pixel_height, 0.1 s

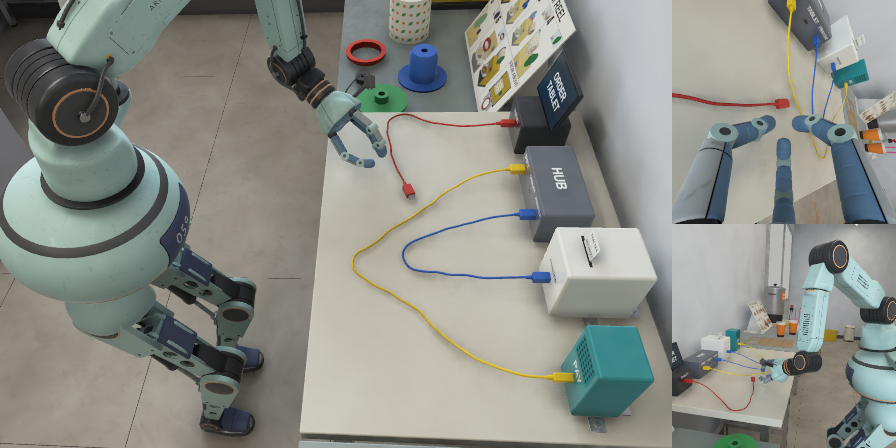R 41 753 790, 66 50 -57, -38 -43 -82, 24, tips 0 -20 147, 17 10 147, -18 10 147. Base. Camera 812, -4 78 63, 100 5 0

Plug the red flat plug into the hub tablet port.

R376154058500502500500t500500500i499500500m500500500 B500500500
